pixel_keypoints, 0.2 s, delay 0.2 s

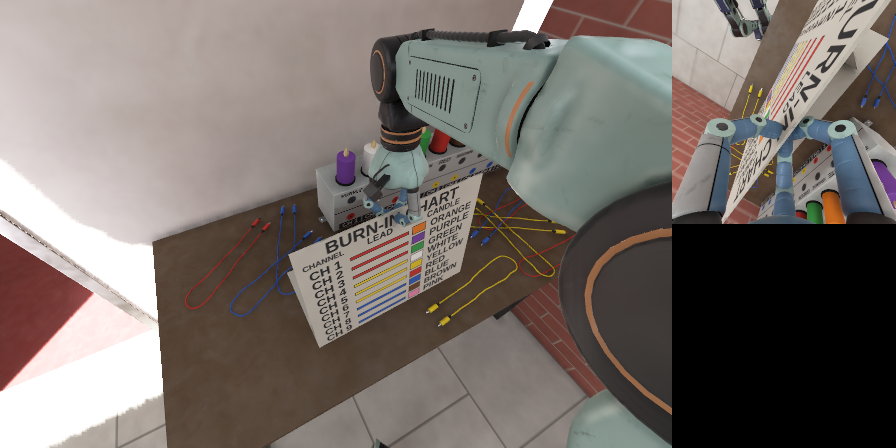R 111 -11 514, 9 75 66, -44 -56 70, 0, tips 0 -10 133, 6 4 133, -5 4 132. Base. Head 30 51. Camera 714, 0 -63 -78

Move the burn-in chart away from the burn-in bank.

R519429463526522454521515449t500510493i489492489m511493490 B500500500
